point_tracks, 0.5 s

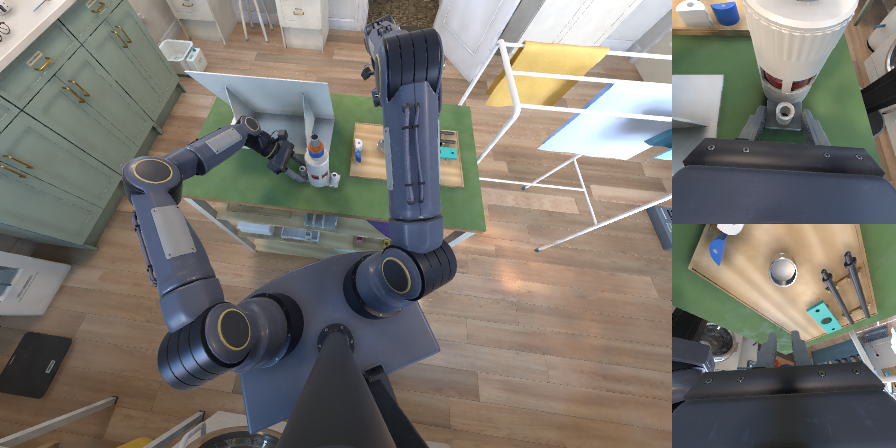R 194 -328 715, 37 65 66, 68 -67 29, 21. L -120 -188 813, 69 43 59, -24 90 -38, 51. Base. Camera 697, 0 -38 -92
0: (387.9, 79.6, 0.635)
1: (391.9, 123.6, 0.709)
2: (399.7, 116.7, 0.720)
10: (273.8, 150.9, 0.742)
11: (299.0, 179.3, 0.799)
12: (304.7, 163.5, 0.826)
base: (0.000, 0.000, 0.000)

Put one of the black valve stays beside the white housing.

0: (401.0, 86.3, 0.675)
1: (413.3, 123.1, 0.743)
2: (416.5, 114.8, 0.758)
10: (274.1, 151.2, 0.744)
11: (299.5, 178.5, 0.803)
12: (304.4, 164.8, 0.826)
